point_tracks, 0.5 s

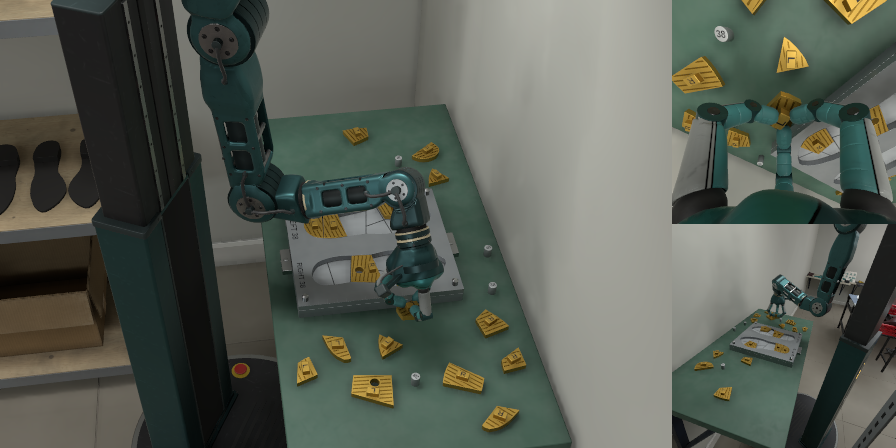R 136 151 1648, 0 72 69, -34 -65 68, 16, tips 0 -16 136, 14 8 136, -14 8 136. Base. Camera 1339, 0 -71 -70
0: (414.2, 260.4, 1.565)
1: (413.9, 313.3, 1.635)
2: (406.2, 299.2, 1.660)
3: (0.000, -0.016, 0.136)
4: (0.014, 0.008, 0.136)
5: (-0.014, 0.008, 0.136)
base: (0.000, 0.000, 0.000)

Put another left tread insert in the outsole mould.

0: (403.4, 198.0, 1.679)
1: (405.1, 244.5, 1.761)
2: (394.7, 241.6, 1.766)
3: (0.000, 0.002, 0.122)
4: (-0.009, -0.006, 0.113)
5: (0.011, -0.006, 0.113)
